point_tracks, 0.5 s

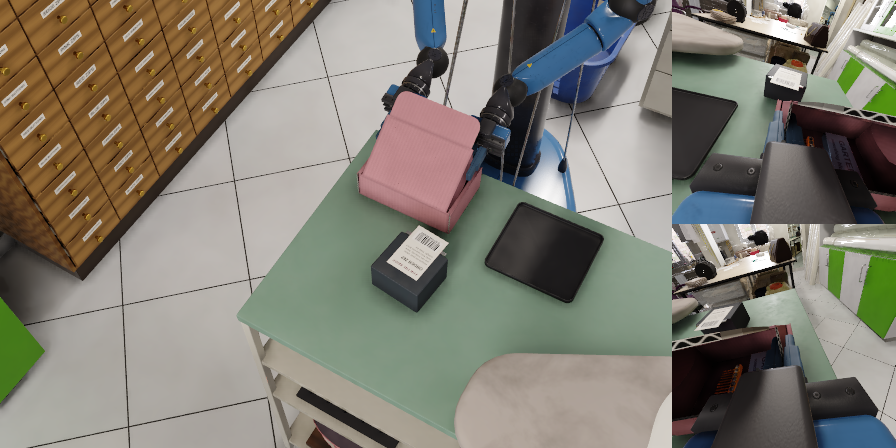R 108 -195 1829, -52 82 -25, -82 -40 40, 6. L 283 -113 1757, -48 83 -27, -86 -40 30, 6. Base. Camera 2324, -7 -57 -82
0: (409.6, 95.3, 1.859)
1: (388.0, 138.7, 1.824)
2: (378.1, 134.5, 1.834)
10: (489.4, 126.5, 1.789)
11: (460.0, 168.5, 1.761)
12: (471.2, 173.2, 1.753)
base: (0.000, 0.000, 0.000)

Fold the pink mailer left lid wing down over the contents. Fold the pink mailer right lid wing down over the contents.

0: (410.4, 98.4, 1.873)
1: (387.6, 139.4, 1.832)
2: (380.1, 136.3, 1.840)
10: (488.9, 129.3, 1.802)
11: (461.0, 170.3, 1.767)
12: (469.3, 173.8, 1.761)
